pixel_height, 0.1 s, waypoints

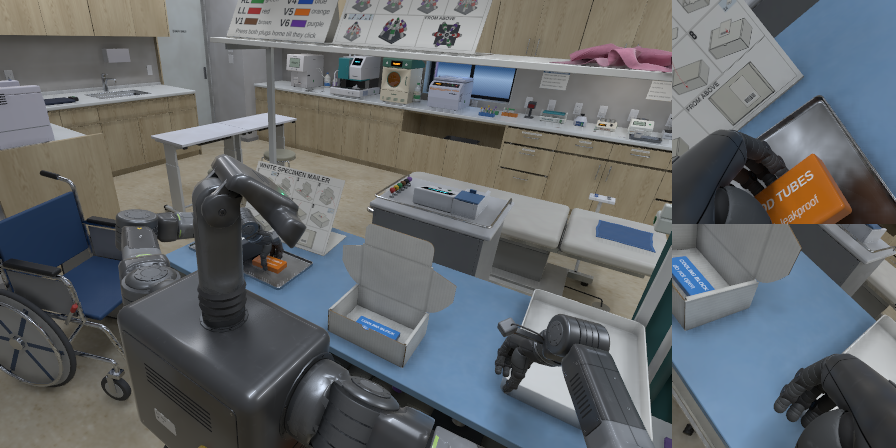R 381 637 583, -19 98 -6, 16 9 98, 34, tips 15 22 124, 21 71 125, 4 71 125, -12 72 122, -27 74 109. L -192 737 1148, 0 100 0, -50 0 -87, 50, tips 16 -13 124, 21 -79 125, 4 -79 125, -13 -79 121, -27 -76 109. Base. Camera 788, 2 45 89, 100 -4 0

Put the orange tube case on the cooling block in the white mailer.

R504377151500499499499t500500500i500499500m500501502r500500499l500500500 L270252088499501500486t499473494i500515498m500509498r500503500l500500500 B500499500
